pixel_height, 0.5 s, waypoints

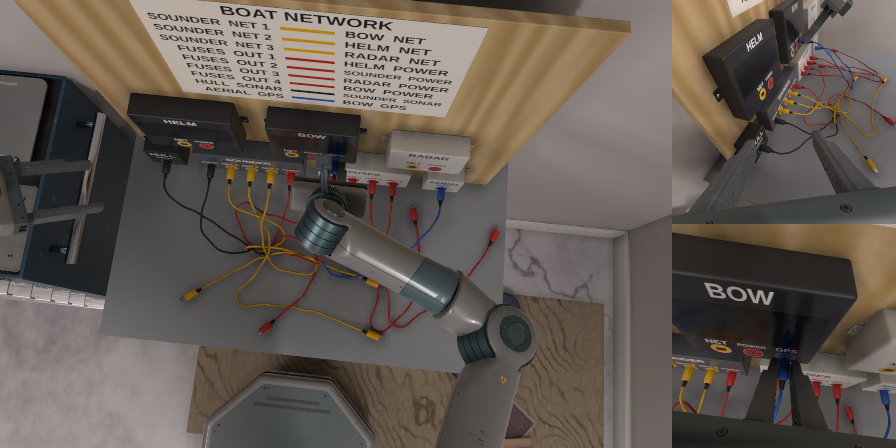R 1 1047 337, 8 78 62, 99 0 -12, 16. L -460 1004 288, 76 59 29, 35 0 -94, 77. Base. Camera 1271, 0 98 21, 100 0 0

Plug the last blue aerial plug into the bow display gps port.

R335165224501500500484 L089185266500500500500 B500500500
